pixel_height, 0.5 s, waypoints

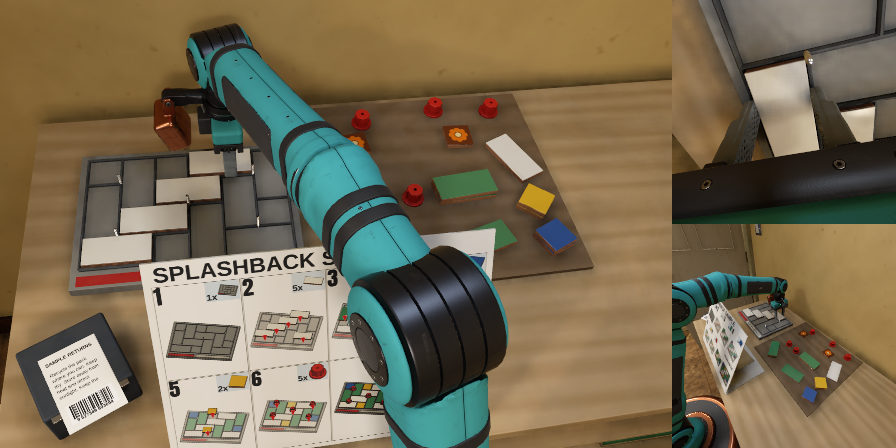R -132 846 754, -2 100 2, 15 2 -99, 49. Base. Camera 884, 5 81 59, 100 -6 0

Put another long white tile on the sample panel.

R229157035498500499491 B500500500
